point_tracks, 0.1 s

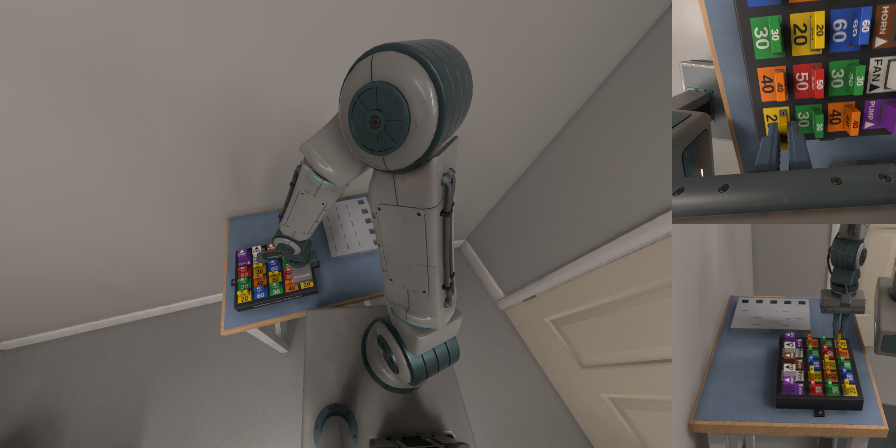R -95 156 675, 0 59 81, -24 -78 58, 8. Camera 710, 0 -59 -81
0: (298.0, 255.9, 0.578)
1: (304.2, 279.0, 0.667)
2: (302.8, 270.6, 0.683)

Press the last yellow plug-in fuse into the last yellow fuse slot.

0: (298.3, 256.2, 0.579)
1: (304.2, 277.9, 0.671)
2: (303.2, 271.9, 0.682)
